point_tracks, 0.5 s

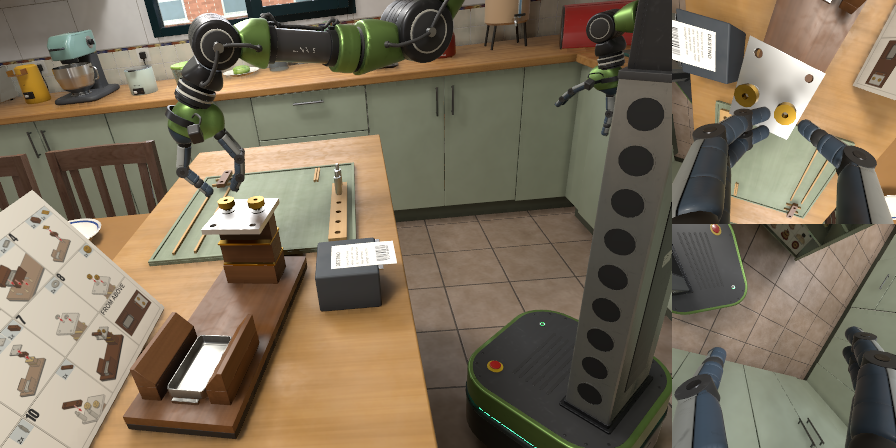R 689 -303 1310, -14 66 74, -58 -66 47, 126, tips 0 -75 146, 12 74 147, -12 74 147. L -202 -70 822, 23 85 48, -96 28 -3, 30, tips 0 24 145, 12 -23 147, -12 -23 147. Base. Camera 1386, -11 -87 -47
0: (606.9, 76.1, 1.221)
1: (604.7, 129.2, 1.275)
2: (561.1, 100.3, 1.345)
3: (0.000, -0.075, 0.146)
4: (0.012, 0.074, 0.147)
5: (-0.012, 0.074, 0.147)
10: (193.8, 117.7, 0.765)
11: (205.5, 187.2, 0.821)
12: (233.3, 179.3, 0.823)
13: (0.000, 0.024, 0.145)
14: (0.012, -0.023, 0.147)
15: (-0.012, -0.023, 0.147)
base: (0.000, 0.000, 0.000)

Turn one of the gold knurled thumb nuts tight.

10: (198.8, 134.8, 0.778)
11: (209.9, 202.0, 0.835)
12: (237.2, 194.3, 0.836)
13: (0.000, 0.023, 0.145)
15: (-0.012, -0.024, 0.147)
